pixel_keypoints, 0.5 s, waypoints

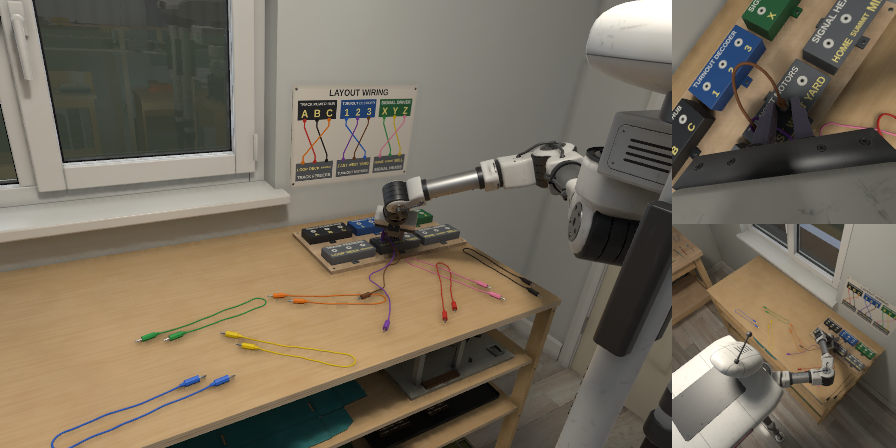R 175 29 1316, 11 44 89, 96 18 -21, 21. Base. Camera 616, 7 -91 -41

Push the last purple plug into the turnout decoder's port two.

R559483495553509494564512496 B500500500
